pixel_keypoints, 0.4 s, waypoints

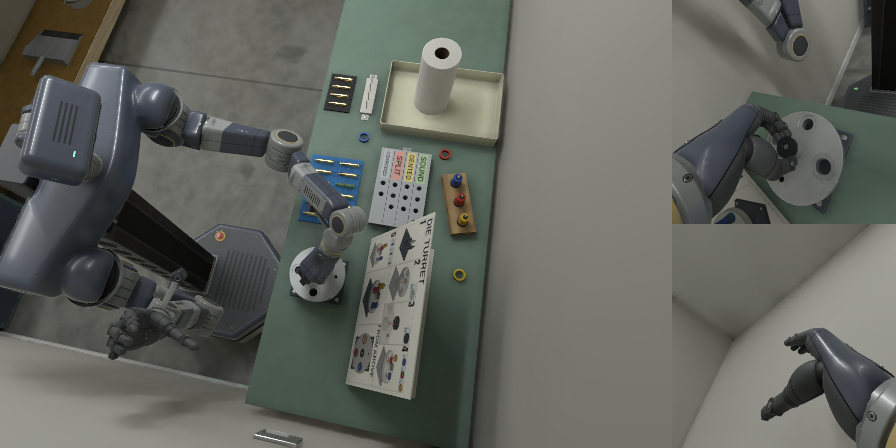R -279 187 711, 73 21 -66, -57 -36 -74, 96, tips 15 -12 123, 21 106 124, 4 106 125, -13 107 122, -28 104 102. L -54 127 1205, 6 33 94, 75 -64 18, 28, tips 16 -25 124, 24 -68 125, 6 -68 125, -10 -42 57, -22 -41 52. Base. Camera 1271, -6 -33 -94

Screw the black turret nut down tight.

R296632500t500500500 L474551500480553504478583496t500503500i500495500m500495500r500500501l501501500 B500500500
